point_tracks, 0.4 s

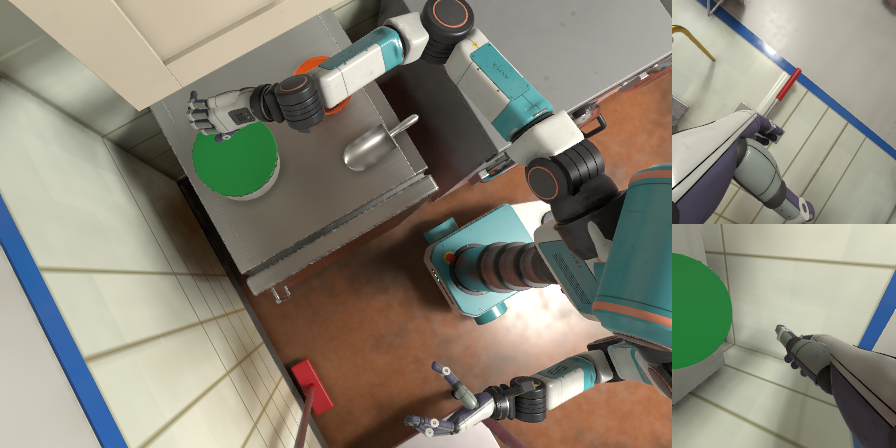R -234 -247 942, -50 -59 63, -78 62 -4, 0, tips 64 96 79, 23 88 110, 4 93 116, -14 87 110, -33 77 96. L 176 334 940, -86 -50 11, 50 -76 43, 93, tips 15 10 122, 21 -103 119, 4 -105 123, -13 -106 119, -28 -102 98. Camera 1207, 0 -11 -99
0: (239.1, 125.6, 0.866)
1: (220.0, 94.2, 0.942)
2: (211.9, 100.4, 0.942)
3: (0.064, 0.096, 0.079)
4: (0.023, 0.088, 0.110)
5: (0.004, 0.093, 0.116)
6: (-0.014, 0.087, 0.110)
7: (-0.033, 0.077, 0.096)
10: (479.3, 426.5, 0.927)
11: (436.4, 367.5, 0.965)
12: (412.4, 419.9, 0.916)
13: (0.015, 0.010, 0.122)
14: (0.021, -0.103, 0.119)
15: (0.004, -0.105, 0.123)
16: (-0.013, -0.106, 0.119)
17: (-0.028, -0.102, 0.098)

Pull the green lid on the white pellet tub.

0: (215.5, 115.7, 0.907)
1: (207.8, 110.0, 1.014)
2: (198.2, 111.0, 1.006)
4: (0.023, 0.089, 0.110)
5: (0.004, 0.093, 0.117)
6: (-0.014, 0.088, 0.111)
7: (-0.033, 0.077, 0.097)
10: (479.9, 426.9, 0.927)
11: (436.9, 368.0, 0.965)
12: (413.0, 420.4, 0.916)
